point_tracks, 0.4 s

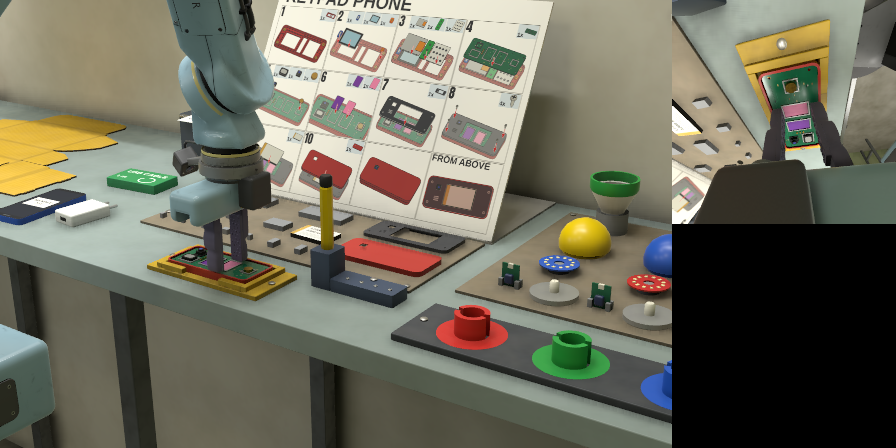R -112 30 1101, 1 94 34, -59 28 -76, 27. Base. Camera 421, -2 -94 -34
0: (229.3, 145.5, 1.061)
1: (248.6, 243.3, 1.119)
2: (220.3, 256.0, 1.083)
base: (0.000, 0.000, 0.000)

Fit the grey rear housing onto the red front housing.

0: (231.3, 138.4, 1.060)
1: (250.6, 236.6, 1.118)
2: (222.0, 249.3, 1.082)
